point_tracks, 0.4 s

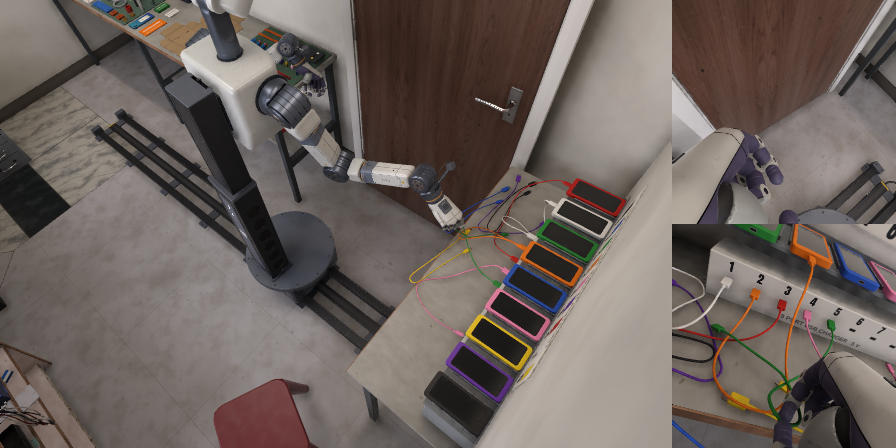R 399 -4 1452, 28 43 86, 58 63 -51, 0, tips 18 38 107, 19 51 108, 6 44 65, -10 40 58, -21 40 53. L -87 -512 1726, 2 96 26, -81 17 -56, 14, tips 17 -26 106, 17 -67 108, 7 -43 74, -10 -40 66, -21 -39 60. Base. Camera 2104, -10 -54 -84
0: (450.2, 205.7, 1.349)
1: (449.7, 220.1, 1.457)
2: (453.9, 223.8, 1.447)
3: (0.018, 0.038, 0.107)
4: (0.019, 0.051, 0.108)
5: (0.006, 0.044, 0.065)
6: (-0.010, 0.040, 0.058)
7: (-0.021, 0.040, 0.053)
10: (312.6, 65.4, 1.694)
11: (309.9, 96.8, 1.716)
12: (317.0, 96.8, 1.735)
13: (0.017, -0.026, 0.106)
14: (0.017, -0.067, 0.108)
15: (0.007, -0.043, 0.074)
16: (-0.010, -0.040, 0.066)
17: (-0.021, -0.039, 0.060)
base: (0.000, 0.000, 0.000)

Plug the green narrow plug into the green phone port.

0: (456.1, 191.6, 1.289)
1: (456.8, 209.3, 1.394)
2: (460.7, 213.4, 1.382)
3: (0.019, 0.045, 0.103)
4: (0.021, 0.044, 0.104)
5: (0.006, 0.045, 0.063)
6: (-0.010, 0.042, 0.057)
7: (-0.021, 0.041, 0.051)
10: (312.6, 65.4, 1.694)
11: (309.9, 96.8, 1.716)
12: (317.0, 96.8, 1.736)
13: (0.017, -0.026, 0.107)
15: (0.007, -0.043, 0.075)
17: (-0.021, -0.039, 0.059)
